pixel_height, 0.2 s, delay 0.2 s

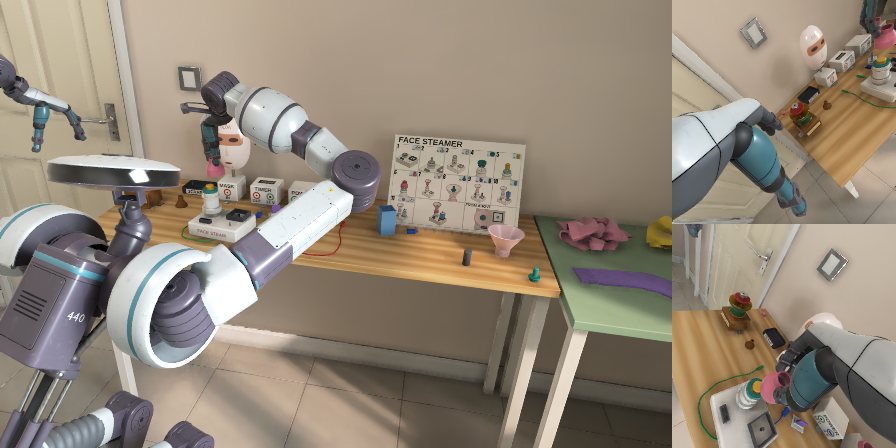R -356 486 1415, 0 100 4, -36 -3 93, 24, tips 21 34 153, 34 78 155, 8 78 154. L -816 447 1419, 0 100 0, -47 0 -88, 119, tips 21 14 152, 30 -130 154, 6 -130 154. Base. Camera 722, 1 44 90, 100 -3 0

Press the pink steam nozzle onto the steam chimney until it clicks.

R207167202501499501485t502517495i498489497m500492497 L058140275 B500500500
